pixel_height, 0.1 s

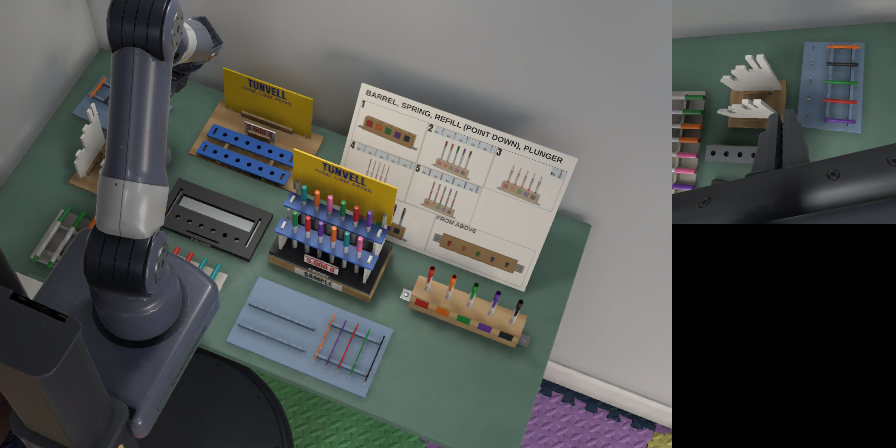R -323 1508 1170, -59 81 8, 12 -1 99, 3. Base. Camera 1689, 3 86 51, 100 -4 0

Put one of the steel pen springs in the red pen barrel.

R158107196498512495497 B500500500
